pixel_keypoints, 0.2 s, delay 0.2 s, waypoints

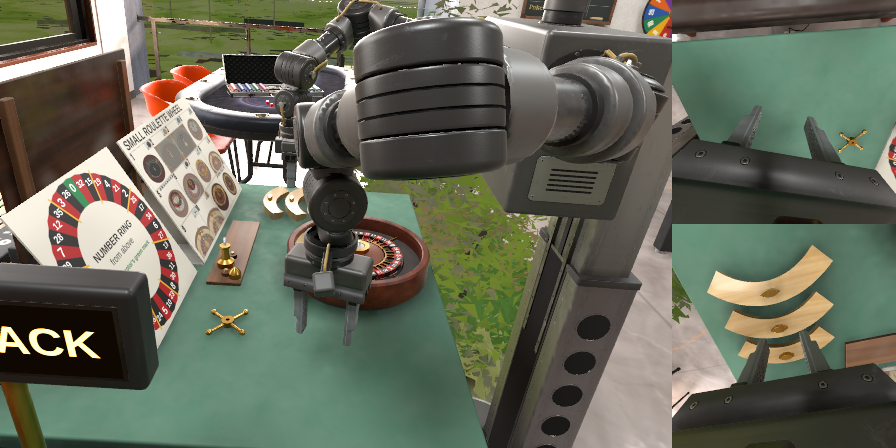R -119 -119 1280, -6 89 45, 0 45 -89, 44. L -16 150 679, -7 89 45, -95 -19 24, 60. Base. Camera 557, 6 -89 -45

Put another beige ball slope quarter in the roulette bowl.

R456373506456430506454443506 L493547501 B500500500
